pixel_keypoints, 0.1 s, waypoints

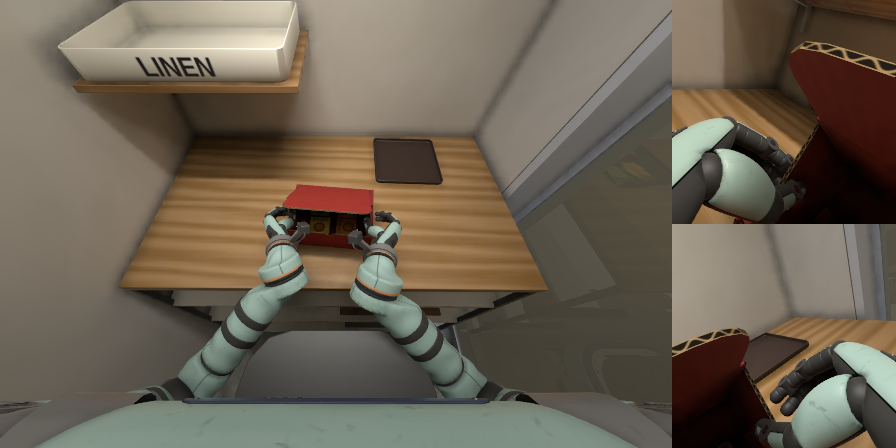R 88 -13 551, -37 -42 83, 90 -37 21, 16, tips 14 26 103, 17 55 105, 3 54 104. L -112 -28 578, 38 -42 82, 90 37 -23, 0, tips 17 -37 102, 20 -48 105, 5 -47 104. Base. Head 0 52. Camera 1390, 0 -54 -84

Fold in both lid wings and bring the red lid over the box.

R569531469529500476546485475t497490501i501501500m501503500 L424515500458484500451480500t503475484i496520490m499508495 B500500500 E502499
